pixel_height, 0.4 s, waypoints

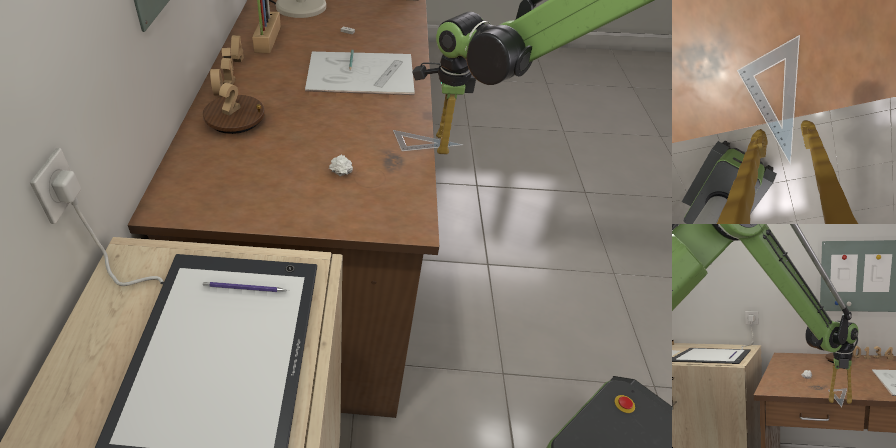R 251 744 1045, -1 100 0, 10 0 99, 49. Camera 755, 0 70 72, 100 0 0

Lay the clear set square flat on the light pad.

R442141006500500500500
